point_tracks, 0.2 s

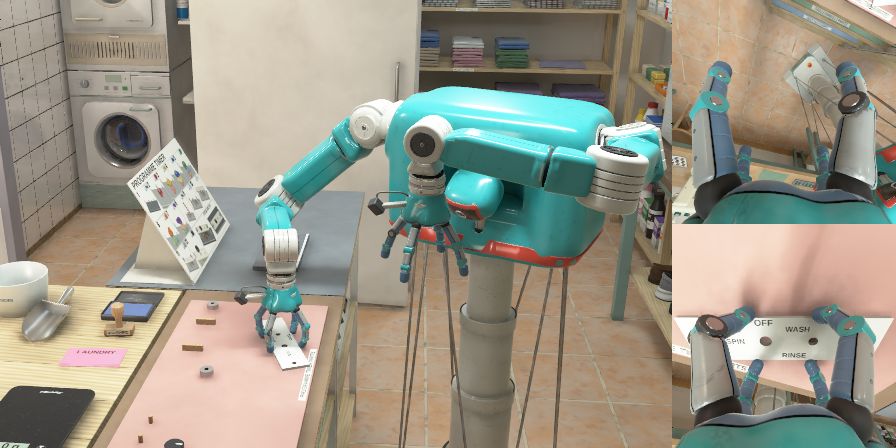R -116 244 1827, -1 94 35, 45 -31 84, 81, tips 0 -48 123, 47 0 123, 0 47 123, -47 0 124. L 149 63 1449, 0 93 36, -86 -18 47, 126, tips 0 73 123, 73 0 123, 0 -73 123, -73 0 123. Base. Camera 902, 0 -93 -35
0: (280.3, 285.8, 1.786)
1: (269.1, 346.9, 1.785)
2: (292.7, 327.2, 1.869)
3: (0.000, -0.048, 0.123)
4: (0.047, 0.000, 0.123)
5: (0.000, 0.047, 0.123)
6: (-0.047, 0.000, 0.124)
10: (425.5, 193.2, 1.406)
11: (384.5, 251.4, 1.484)
12: (462.7, 268.8, 1.414)
13: (0.000, 0.073, 0.123)
14: (0.073, 0.000, 0.123)
15: (0.000, -0.073, 0.123)
16: (-0.073, 0.000, 0.123)
base: (0.000, 0.000, 0.000)

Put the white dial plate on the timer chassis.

0: (280.6, 287.3, 1.787)
1: (269.5, 348.3, 1.786)
2: (292.8, 328.7, 1.870)
3: (0.000, -0.045, 0.123)
4: (0.048, 0.000, 0.123)
5: (0.000, 0.048, 0.123)
6: (-0.048, 0.000, 0.123)
10: (425.4, 193.2, 1.406)
11: (384.5, 251.4, 1.484)
12: (462.6, 268.9, 1.414)
